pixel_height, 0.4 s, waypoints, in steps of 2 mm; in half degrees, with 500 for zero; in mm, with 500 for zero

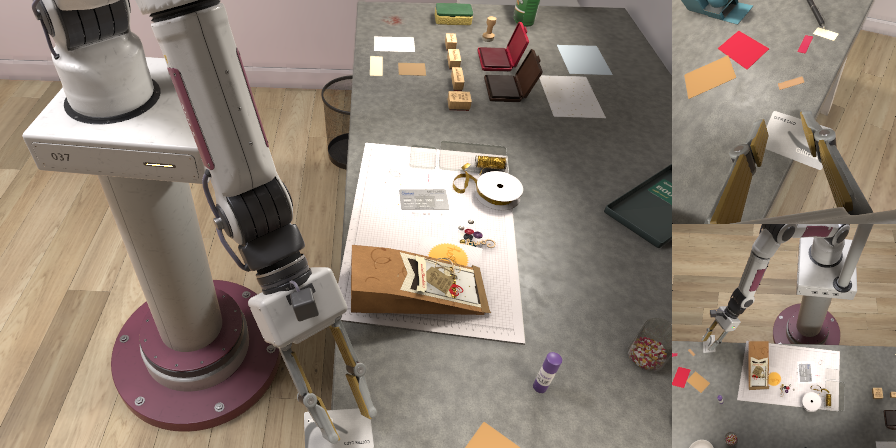R 12 659 323, 39 72 -58, -83 0 -56, 44. Camera 1444, 0 71 70, 100 0 0

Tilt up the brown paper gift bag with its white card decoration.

R383358418509484509562
